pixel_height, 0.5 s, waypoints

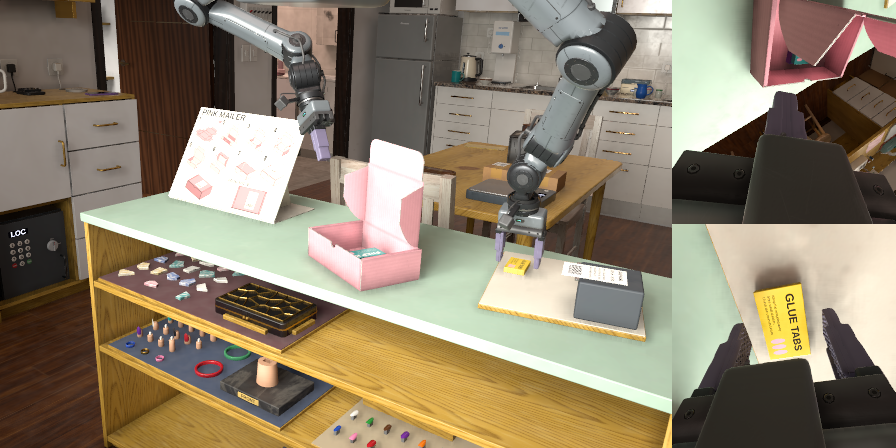R 429 470 1282, 9 98 19, 89 0 -46, 72. L -19 284 1440, 26 85 -46, 41 -53 -74, 0. Base. Camera 509, 1 30 95, 100 -4 0

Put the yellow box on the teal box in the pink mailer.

R518261029500500500461 L323154225 B500500500
